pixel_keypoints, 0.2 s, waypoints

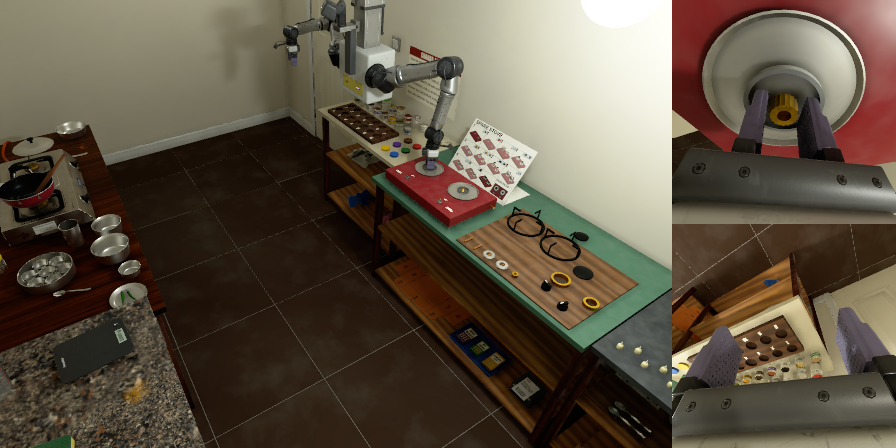R -274 -1034 2907, 1 78 63, -24 -61 76, 94. L 495 -314 2414, 1 77 64, -2 64 -77, 32. Base. Camera 2165, -1 -78 -63

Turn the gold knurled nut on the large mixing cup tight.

R455227500 L595380500593413503592407497 B500500500
